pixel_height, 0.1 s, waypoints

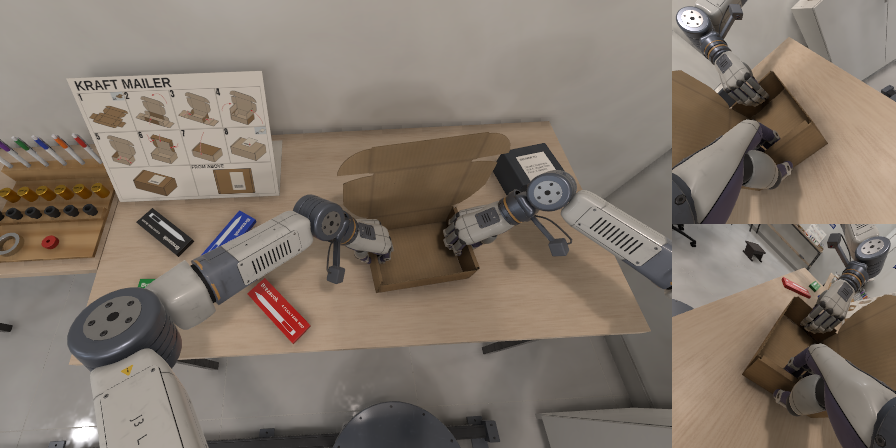R 282 695 300, 0 100 0, -99 0 -15, 4, tips 15 39 124, 21 58 125, 5 58 124, -12 61 121, -27 58 109. L 66 697 275, 0 100 -1, -99 0 -12, 2, tips 16 -45 123, 21 -62 124, 4 -62 124, -12 -62 121, -27 -61 109. Base. Camera 728, -1 88 47, 100 2 0

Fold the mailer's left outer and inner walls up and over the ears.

R462248032500500500496t500503499i500498500m500498500r500501501l499500500 L368258032500500498498t502481491i500509497m500504498r500502499l500501500 B500500500
